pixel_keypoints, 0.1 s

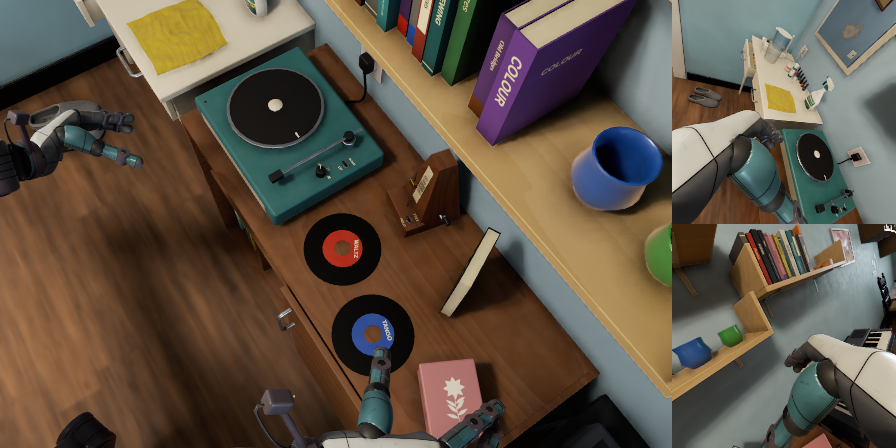R 117 193 675, 47 -42 78, 87 40 -30, 119, tips 21 -14 152, 30 130 154, 6 130 155. L -385 -155 1056, 85 7 52, 37 62 -70, 119, tips 21 13 152, 30 -130 154, 6 -130 154. Camera 1188, 1 -41 -91

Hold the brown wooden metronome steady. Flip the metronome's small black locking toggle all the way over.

hold
